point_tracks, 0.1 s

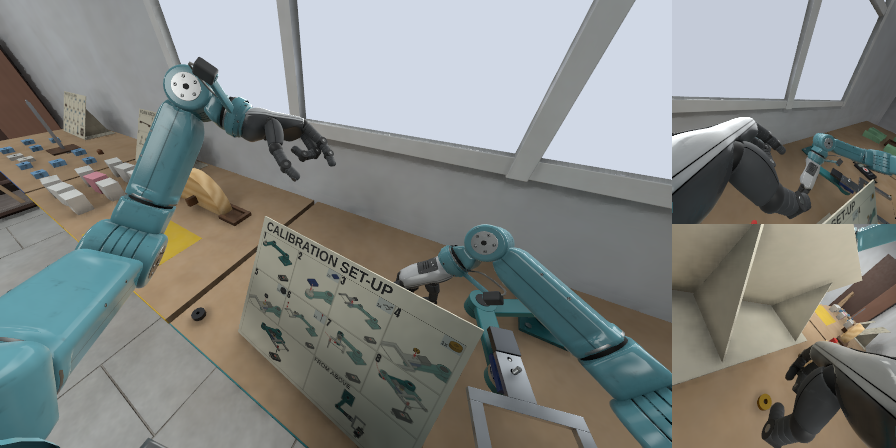R 175 185 536, 0 79 62, -98 -12 15, 23, tips 16 20 106, 17 73 107, 6 43 74. L -41 -101 392, 56 82 -10, -73 43 -53, 43, tips 15 -7 124, 15 -87 126, 6 -43 74. Base. Head 17 39. Camera 552, 0 -78 -63
0: (420.3, 266.9, 0.462)
1: (417.7, 301.8, 0.533)
2: (399.0, 298.7, 0.539)
3: (0.016, 0.020, 0.106)
4: (0.017, 0.073, 0.107)
5: (0.006, 0.043, 0.074)
10: (275.3, 112.1, 0.404)
11: (296.9, 170.6, 0.375)
12: (325.2, 160.1, 0.408)
13: (0.015, -0.007, 0.124)
14: (0.015, -0.087, 0.126)
15: (0.006, -0.043, 0.074)
base: (0.000, 0.000, 0.000)
head: (0.296, 0.677)

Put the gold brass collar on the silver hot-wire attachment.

0: (411.6, 272.5, 0.488)
1: (409.6, 304.4, 0.561)
2: (393.0, 301.6, 0.567)
3: (0.016, 0.022, 0.106)
4: (0.017, 0.069, 0.107)
5: (0.006, 0.043, 0.073)
10: (275.3, 112.1, 0.404)
11: (297.0, 170.6, 0.375)
12: (325.2, 160.1, 0.408)
15: (0.006, -0.043, 0.073)
head: (0.294, 0.678)
